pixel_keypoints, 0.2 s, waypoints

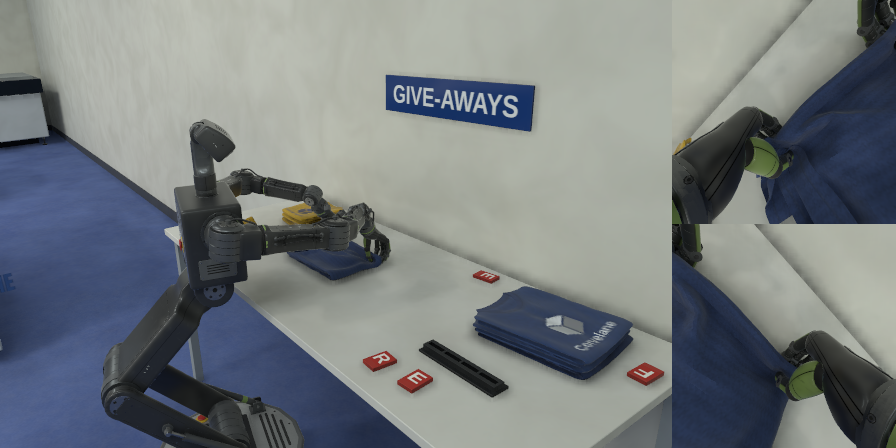R 135 131 2026, -4 96 27, 70 -17 69, 7, tips 16 41 121, 21 62 124, 4 64 124, -13 64 122, -28 65 110. L 1 75 2194, -5 96 29, -90 8 -42, 12, tips 16 -37 122, 21 -64 124, 4 -65 124, -13 -64 121, -27 -66 109. Base. Camera 828, -3 -94 -34

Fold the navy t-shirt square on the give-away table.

R537507500534555502537552498t503526486i499483494m500492498r500498500l501498500 L501485500497528502501528499t505468483i499519493m501510496r500502500l500501500 B500500500
